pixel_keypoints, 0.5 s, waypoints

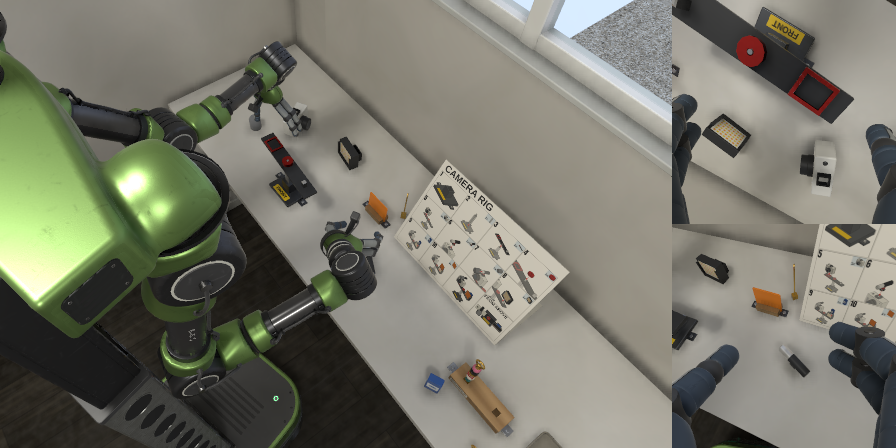R 54 20 1207, 36 -23 90, 88 40 -25, 69, tips 0 -44 146, 12 42 147, -12 42 147. L -173 -294 1469, 15 61 78, -85 -33 42, 126, tips 0 74 145, 12 -73 147, -12 -73 147. Base. Camera 2124, 0 -53 -85

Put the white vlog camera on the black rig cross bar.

R504531500503499500539523499t500500499i500500500m500500500 L416319506410358507445381501t500500500i500500500m500500500 B500500500
